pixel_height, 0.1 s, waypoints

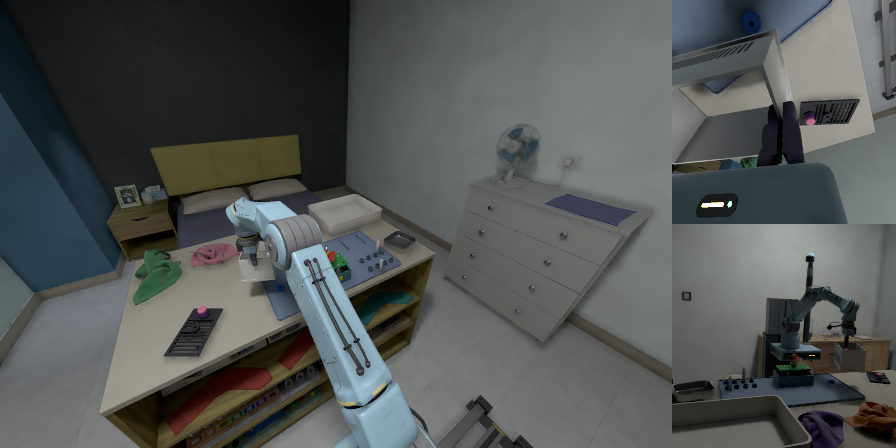R -288 524 633, 1 100 0, 16 0 -99, 2. Base. Camera 728, 0 50 86, 100 0 0

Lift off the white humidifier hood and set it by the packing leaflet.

R250265191501488500498 B500499500
